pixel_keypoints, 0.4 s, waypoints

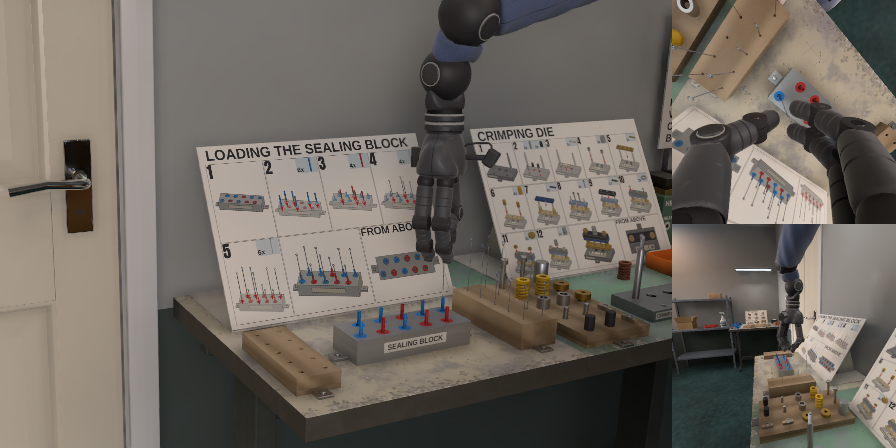R 162 35 1482, -1 98 17, -40 16 -90, 9, tips 0 -17 176, 15 15 177, -15 15 177. Base. Camera 559, 3 -96 -26

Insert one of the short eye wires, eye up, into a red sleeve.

R607402497608515499601521496t500499500i500501500m500502501 B500500500
